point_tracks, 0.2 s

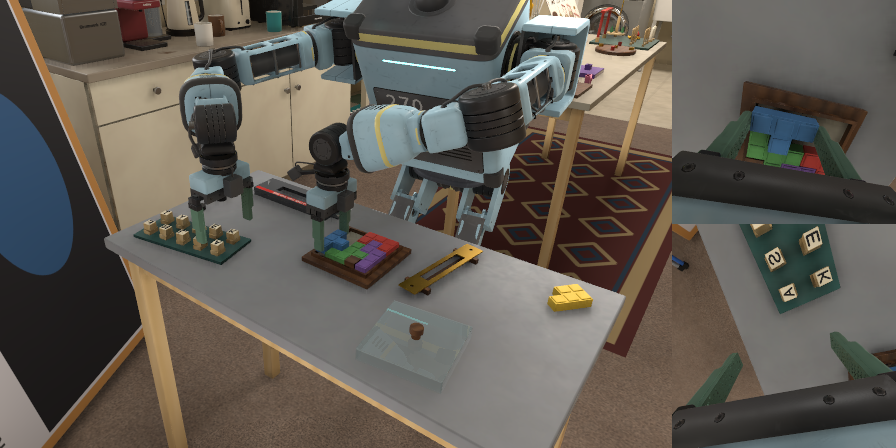R -220 1 1072, -1 87 49, 61 -38 69, 110. L -9 26 1148, -1 87 49, 60 -39 70, 76. Base. Camera 629, 0 -87 -49
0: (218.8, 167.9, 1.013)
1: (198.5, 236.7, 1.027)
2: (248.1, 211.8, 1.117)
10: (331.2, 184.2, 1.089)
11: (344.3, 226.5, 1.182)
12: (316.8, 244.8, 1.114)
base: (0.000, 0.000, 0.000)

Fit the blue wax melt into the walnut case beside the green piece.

0: (218.9, 167.8, 1.013)
1: (198.7, 236.6, 1.027)
2: (248.3, 211.7, 1.117)
10: (331.2, 186.9, 1.092)
11: (343.6, 229.3, 1.183)
12: (317.6, 246.8, 1.119)
